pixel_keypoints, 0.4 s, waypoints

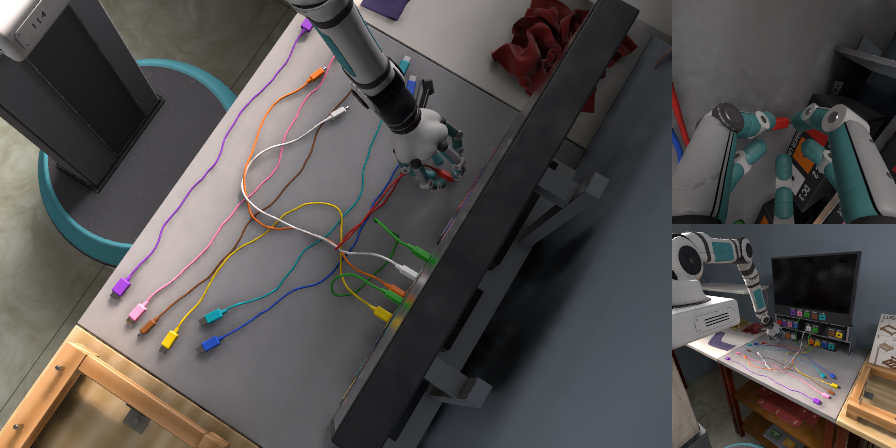R 196 -100 1292, 52 49 70, 25 70 -67, 37, tips 0 -27 147, 25 -8 146, 16 21 146, -16 21 146, -26 -8 147. Base. Camera 1274, 1 -22 -98

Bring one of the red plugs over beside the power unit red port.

R583368508607412505616437510t500505500i496501500m497497500r503496500l505501500 B500500500
